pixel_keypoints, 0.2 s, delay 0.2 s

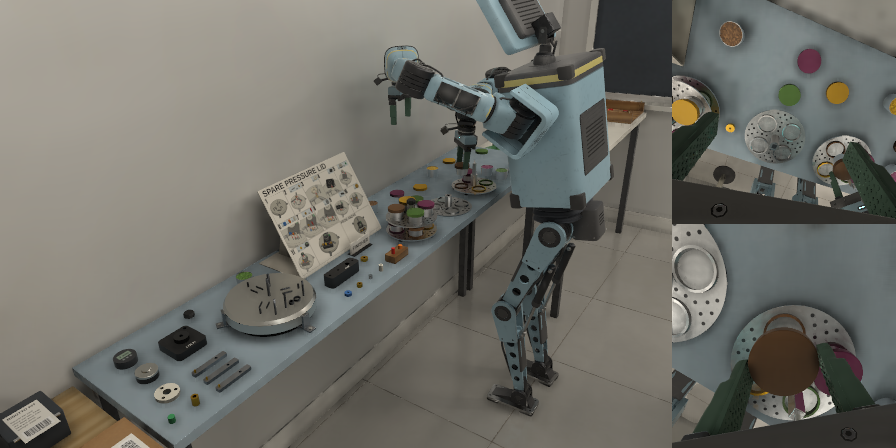R 501 -240 2241, -1 90 43, -17 -42 89, 57. L 239 -393 2083, 7 90 43, 52 -40 76, 110. Base. Camera 895, -7 -90 -43

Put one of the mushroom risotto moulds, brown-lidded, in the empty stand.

R628376506627424509621416504 L563291500 B500500500
